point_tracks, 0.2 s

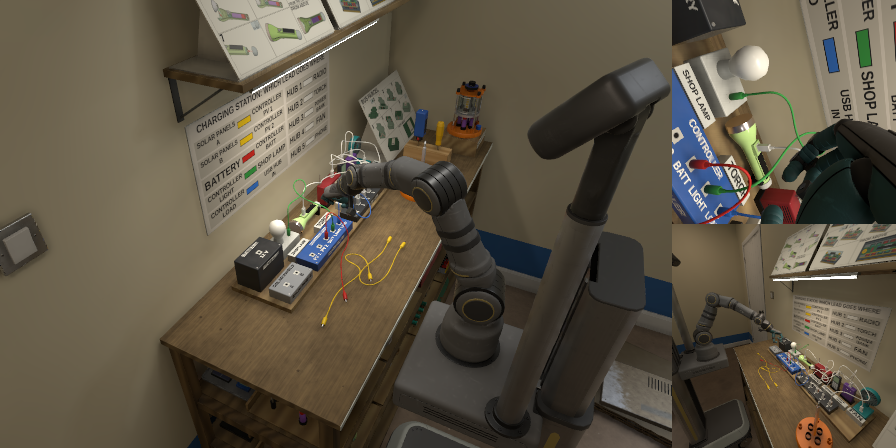R 7 -55 1397, 23 45 86, -89 -27 37, 13, tips 14 21 91, 14 57 92, 5 36 62. Base. Camera 1002, 0 -80 -60
0: (327.9, 183.5, 1.293)
1: (342.5, 205.9, 1.391)
2: (332.6, 203.1, 1.403)
3: (0.014, 0.021, 0.091)
4: (0.014, 0.057, 0.092)
5: (0.005, 0.036, 0.062)
base: (0.000, 0.000, 0.000)

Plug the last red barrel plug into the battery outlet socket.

0: (339.7, 177.4, 1.288)
1: (350.1, 206.7, 1.376)
2: (340.0, 203.8, 1.388)
4: (0.014, 0.058, 0.092)
